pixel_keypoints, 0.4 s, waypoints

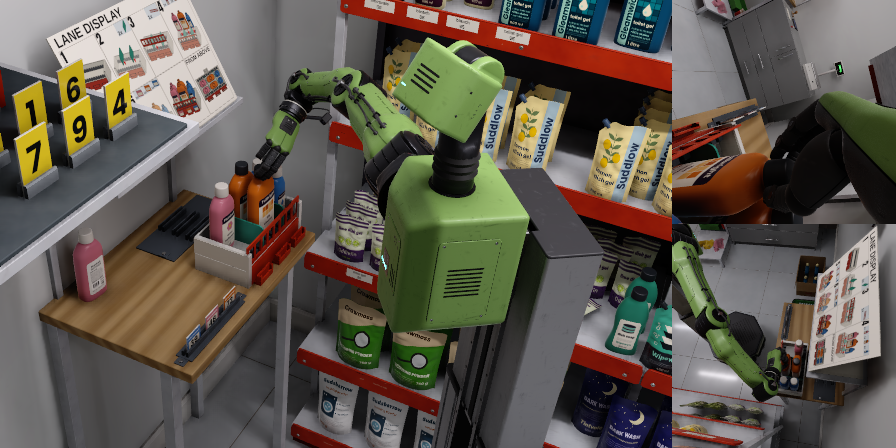R -170 -123 1934, -60 71 36, 2 46 -89, 26, tips 16 23 124, 25 63 126, 7 64 125, -11 43 56. Base. Camera 2125, 7 -81 -58

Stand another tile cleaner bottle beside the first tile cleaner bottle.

R457364501426418498425426505t500519495i497490497m499492497r500500500 B500500500
